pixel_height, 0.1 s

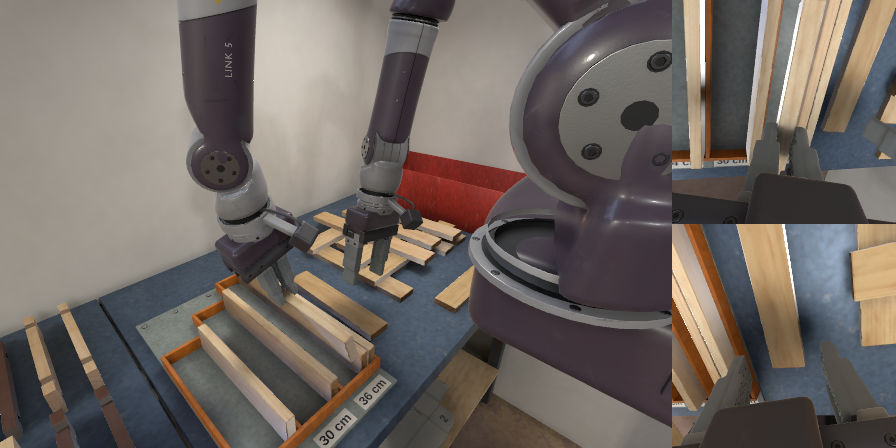R 46 358 524, -14 98 -13, 71 20 67, 63. L -84 309 407, 19 96 20, 68 -27 68, 13. Base. Camera 456, -1 44 90, 100 2 0

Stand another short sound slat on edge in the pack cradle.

R353277084507501492500 L260300143493500507487 B500500500
